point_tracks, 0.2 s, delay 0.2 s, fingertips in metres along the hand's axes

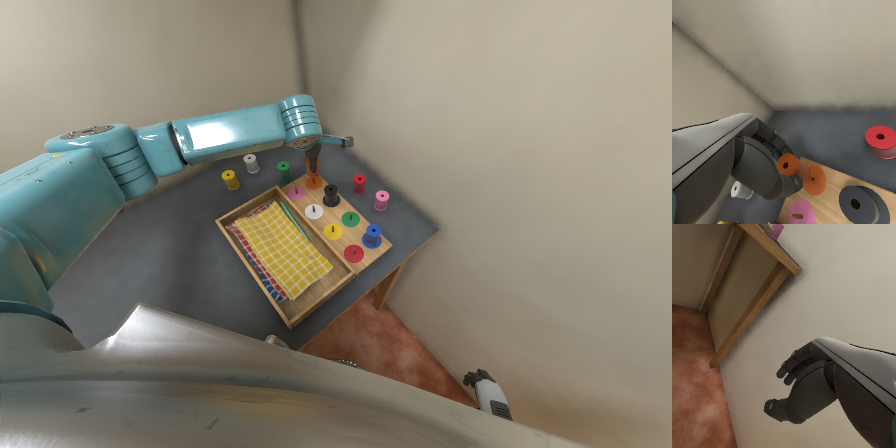R 296 380 591, 3 45 89, 28 -86 42, 34, tips 15 22 125, 21 71 125, 4 71 126. L -58 -160 676, 0 53 85, 10 84 -53, 27, tips 15 -23 124, 21 -64 126, 4 -65 125. Base. Camera 1366, 0 -53 -85
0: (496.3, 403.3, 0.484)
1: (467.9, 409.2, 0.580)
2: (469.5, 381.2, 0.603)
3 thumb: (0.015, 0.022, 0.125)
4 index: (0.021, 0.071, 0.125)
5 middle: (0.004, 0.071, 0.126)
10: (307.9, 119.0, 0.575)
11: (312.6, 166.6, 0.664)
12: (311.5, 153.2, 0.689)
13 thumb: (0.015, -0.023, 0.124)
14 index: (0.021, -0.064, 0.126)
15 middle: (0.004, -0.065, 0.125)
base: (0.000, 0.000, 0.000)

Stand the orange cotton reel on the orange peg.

0: (496.3, 403.3, 0.484)
1: (467.9, 409.1, 0.580)
2: (469.5, 381.3, 0.603)
3 thumb: (0.016, 0.022, 0.125)
5 middle: (0.004, 0.071, 0.125)
10: (307.3, 119.5, 0.577)
11: (311.9, 164.7, 0.670)
12: (311.1, 155.5, 0.687)
13 thumb: (0.016, -0.034, 0.122)
14 index: (0.021, -0.056, 0.124)
15 middle: (0.005, -0.062, 0.124)
